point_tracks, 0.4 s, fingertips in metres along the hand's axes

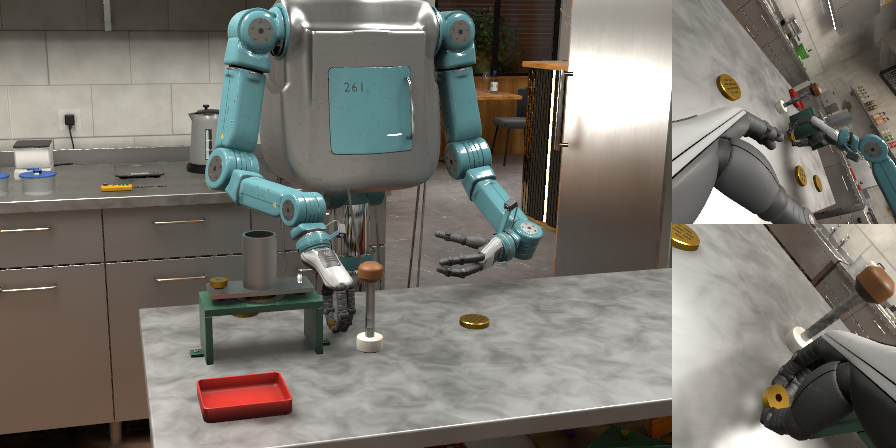R 0 182 1558, -1 97 23, 49 21 -84, 23, tips 15 27 124, 22 65 125, 4 63 125. L 222 53 1753, -99 -13 -4, 3 -52 85, 96, tips 15 12 123, 21 -106 124, 4 -106 125. Base. Camera 556, 1 -97 -23
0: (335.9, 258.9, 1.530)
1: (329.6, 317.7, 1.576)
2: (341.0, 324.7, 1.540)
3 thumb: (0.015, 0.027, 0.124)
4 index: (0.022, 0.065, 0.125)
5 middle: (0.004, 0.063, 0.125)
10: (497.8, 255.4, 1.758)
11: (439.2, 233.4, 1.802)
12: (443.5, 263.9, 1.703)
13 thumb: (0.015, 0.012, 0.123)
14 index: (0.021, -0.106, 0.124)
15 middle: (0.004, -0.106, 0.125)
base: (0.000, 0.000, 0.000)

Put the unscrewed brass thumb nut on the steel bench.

0: (335.9, 259.2, 1.530)
1: (328.8, 317.4, 1.579)
2: (342.0, 325.6, 1.537)
3 thumb: (0.015, 0.023, 0.124)
4 index: (0.022, 0.068, 0.126)
5 middle: (0.004, 0.067, 0.126)
10: (497.9, 255.5, 1.758)
11: (439.3, 233.4, 1.802)
12: (443.6, 263.9, 1.703)
